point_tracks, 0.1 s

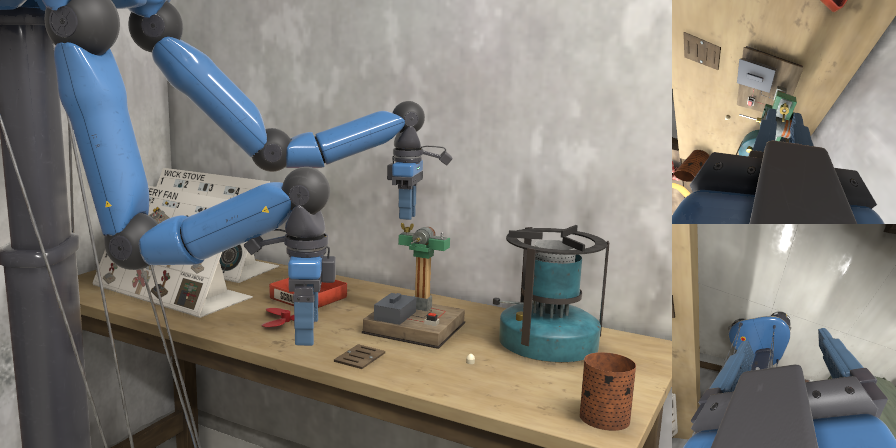R -47 165 1249, 0 97 24, -4 24 -97, 94. L 168 -26 1805, 1 97 23, 36 -22 91, 23. Base. Camera 666, 0 -97 -24
0: (305.5, 253.6, 1.221)
1: (308.7, 312.3, 1.304)
2: (303.0, 337.8, 1.194)
10: (406.9, 161.3, 1.777)
11: (408.9, 209.9, 1.824)
12: (403.9, 213.7, 1.785)
base: (0.000, 0.000, 0.000)

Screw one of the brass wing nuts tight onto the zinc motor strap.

0: (305.4, 253.6, 1.221)
1: (308.7, 312.2, 1.304)
2: (303.0, 337.8, 1.194)
10: (406.9, 163.5, 1.779)
11: (408.1, 212.1, 1.826)
12: (404.0, 215.9, 1.786)
